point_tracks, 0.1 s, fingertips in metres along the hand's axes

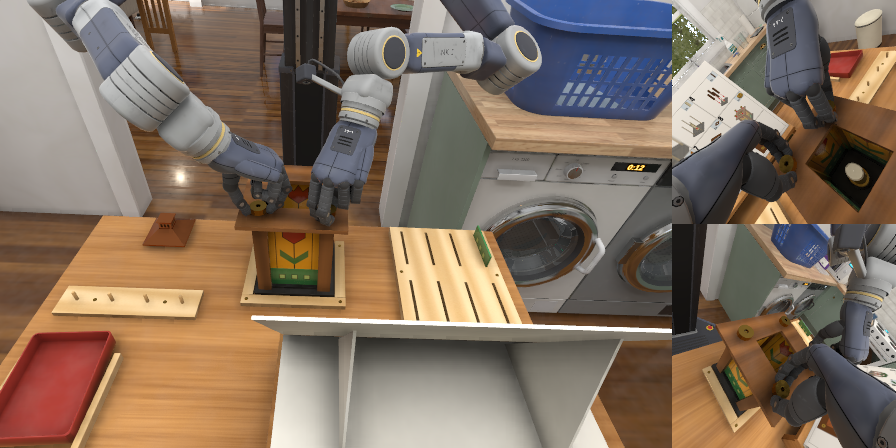R -124 -29 605, -6 75 66, 89 -26 38, 18, tips 17 30 124, 24 63 125, 6 64 124, -10 42 57, -22 41 51. L -10 -24 611, -6 74 67, 39 -60 69, 18, tips 16 -31 124, 24 -65 125, 6 -63 124, -10 -41 57, -22 -41 51. Base. Camera 577, 6 -74 -67
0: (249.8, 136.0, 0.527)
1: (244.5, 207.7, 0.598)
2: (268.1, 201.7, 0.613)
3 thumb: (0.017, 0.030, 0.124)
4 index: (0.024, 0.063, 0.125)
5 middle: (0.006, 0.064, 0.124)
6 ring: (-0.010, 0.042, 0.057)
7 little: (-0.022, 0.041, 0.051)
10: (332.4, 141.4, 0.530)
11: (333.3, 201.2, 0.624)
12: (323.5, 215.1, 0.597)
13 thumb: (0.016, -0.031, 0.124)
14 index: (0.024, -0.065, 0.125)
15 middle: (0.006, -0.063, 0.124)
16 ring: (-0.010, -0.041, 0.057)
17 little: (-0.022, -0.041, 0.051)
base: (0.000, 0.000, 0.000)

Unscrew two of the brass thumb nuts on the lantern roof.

0: (250.9, 136.6, 0.527)
1: (251.8, 208.5, 0.599)
2: (262.6, 201.2, 0.614)
3 thumb: (0.017, 0.040, 0.121)
4 index: (0.023, 0.059, 0.124)
5 middle: (0.006, 0.059, 0.123)
7 little: (-0.021, 0.041, 0.051)
10: (331.1, 141.1, 0.530)
11: (327.0, 203.5, 0.618)
12: (327.8, 213.0, 0.601)
13 thumb: (0.017, -0.041, 0.121)
14 index: (0.023, -0.060, 0.124)
15 middle: (0.006, -0.059, 0.123)
16 ring: (-0.011, -0.042, 0.056)
17 little: (-0.021, -0.041, 0.052)
